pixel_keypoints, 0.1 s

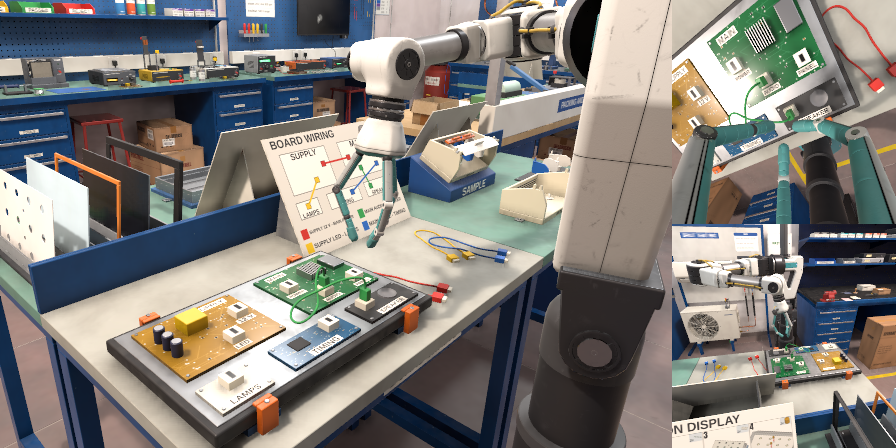R 53 23 899, -13 96 26, 97 18 -16, 27, tips 0 -20 199, 17 10 199, -18 10 199. Base. Camera 1377, 2 -93 -37

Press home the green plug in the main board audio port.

R532386522501481507530492507t500500500i501501501m500501501 B500500500
